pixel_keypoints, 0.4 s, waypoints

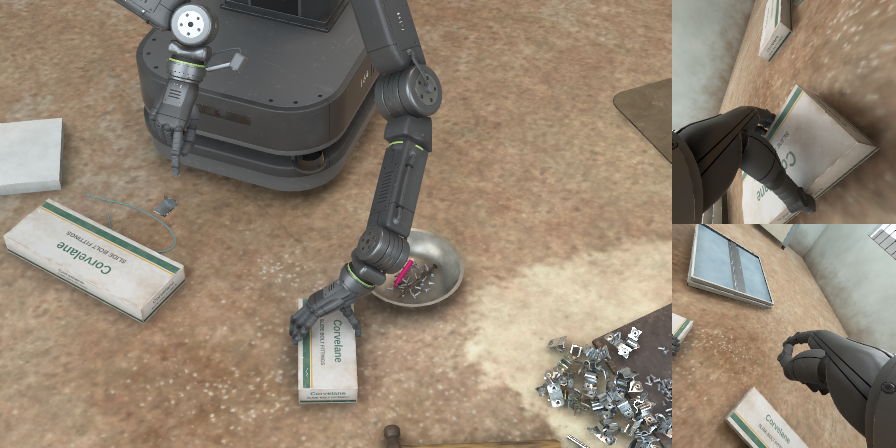R -246 -122 1698, -1 71 71, -36 66 -66, 0, tips 27 66 80, 25 93 102, 5 34 54, -8 32 49, -18 32 46. L -17 196 1855, 0 89 45, 100 -1 2, 81, tips 13 17 100, 17 -97 100, 4 -94 102, -10 -93 101, -23 -88 86. Camera 1482, 1 -71 -71

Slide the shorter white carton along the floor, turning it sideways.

R342300500352382500346393500t500500500i500500500m500500500r500500500l500500500 L484568505509658503454651508t499495502i500510504m500501500r500503501l500500500
